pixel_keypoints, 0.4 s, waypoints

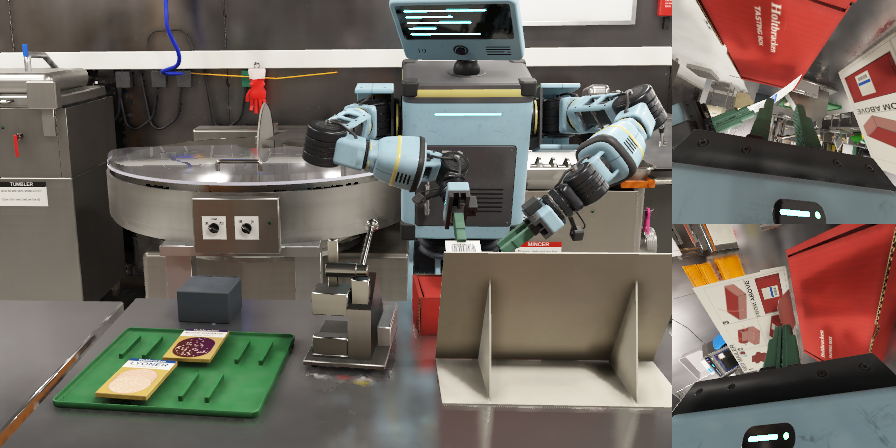R 273 32 1728, 0 76 -65, 1 65 76, 0. L 359 47 1668, -76 62 18, -3 25 -97, 29. Base. Camera 1493, -1 -97 -24

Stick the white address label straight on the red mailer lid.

R618482512624539514623545511 L703490505659547505655538504 B500500500
